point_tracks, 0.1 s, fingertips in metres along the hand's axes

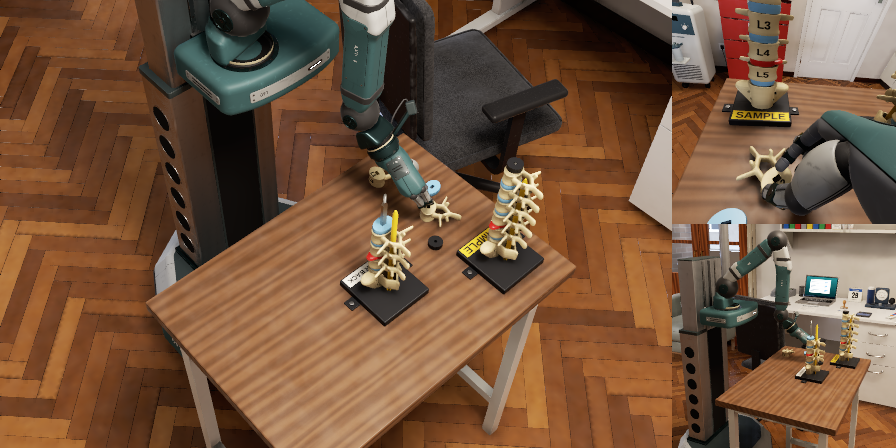R 185 -62 1800, 45 33 83, 30 82 -49, 8, tips 15 30 124, 16 64 125, 6 43 74. Base. Camera 2183, 0 -63 -78
0: (402.8, 170.5, 1.701)
1: (422.8, 187.1, 1.807)
2: (427.6, 198.3, 1.793)
3 thumb: (0.015, 0.030, 0.124)
4 index: (0.016, 0.064, 0.125)
5 middle: (0.006, 0.043, 0.074)
base: (0.000, 0.000, 0.000)

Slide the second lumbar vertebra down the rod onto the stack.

0: (392.7, 172.7, 1.708)
1: (419.6, 188.8, 1.808)
2: (423.6, 200.0, 1.793)
4 index: (0.015, 0.064, 0.125)
5 middle: (0.006, 0.043, 0.073)
